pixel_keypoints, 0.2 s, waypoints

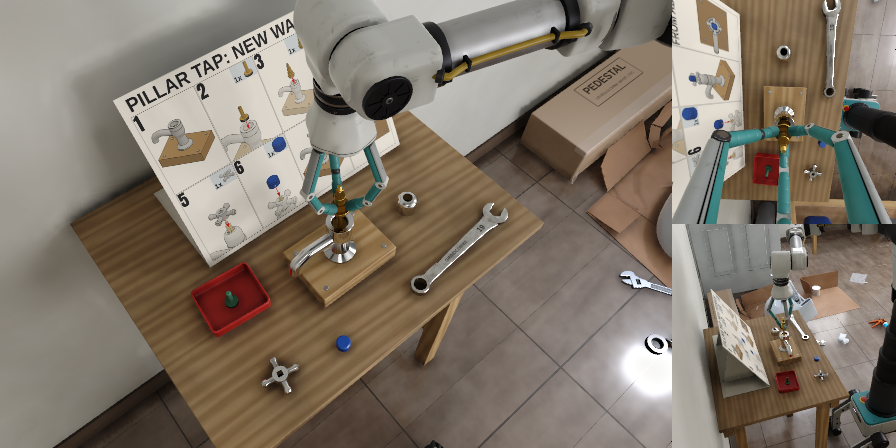R 6 -31 762, 0 53 85, 19 83 -52, 14, tips 0 -14 199, 12 6 199, -11 6 199. Base. Camera 1633, 0 -53 -85

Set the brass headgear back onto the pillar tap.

R504394515502466508504482518t500512496i486492494m515489493 B500500500
